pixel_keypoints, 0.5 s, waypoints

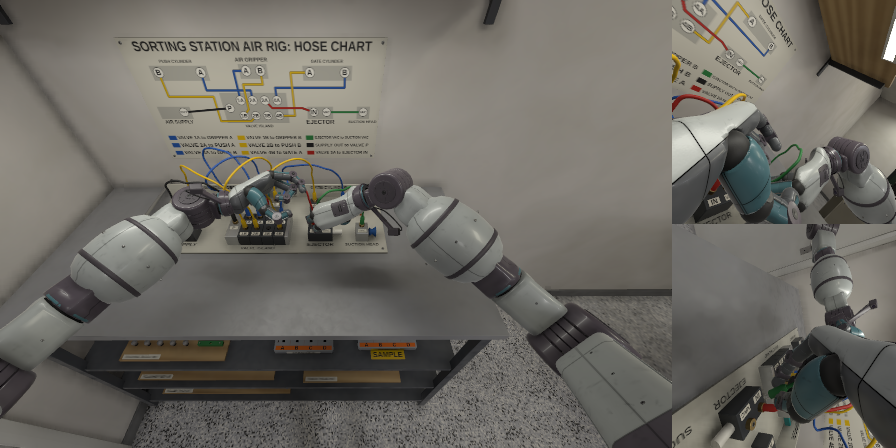R -40 -8 770, -28 10 96, -92 24 -29, 0, tips 21 46 152, 36 70 155, 8 58 151. L -98 -57 676, 92 38 -9, -37 78 -50, 41, tips 23 -15 140, 23 -96 141, 9 -55 93. Base. Head 0 45. Camera 665, 0 -71 -71

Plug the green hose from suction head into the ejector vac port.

R492482487491494491484494495t510520493i494479491m500497498 L396471429437519477445494479t500495500i500500500m500500500 B500500500
